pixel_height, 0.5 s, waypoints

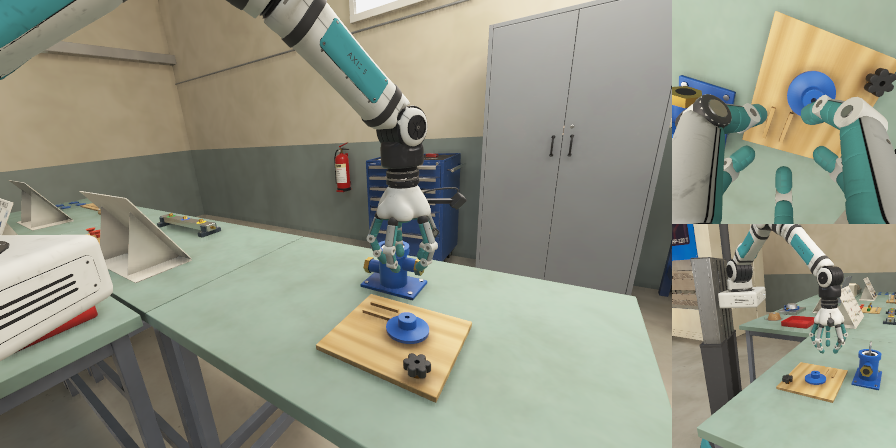R 116 264 578, 0 100 1, -95 0 -32, 61, tips 0 -39 146, 37 -12 146, 23 32 146, -23 31 146, -37 -12 146. Base. Camera 418, -2 30 95, 100 8 0

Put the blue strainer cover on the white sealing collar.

R408298090499510500501t500501500i499501500m499500500r501500500l501501500 B500500500
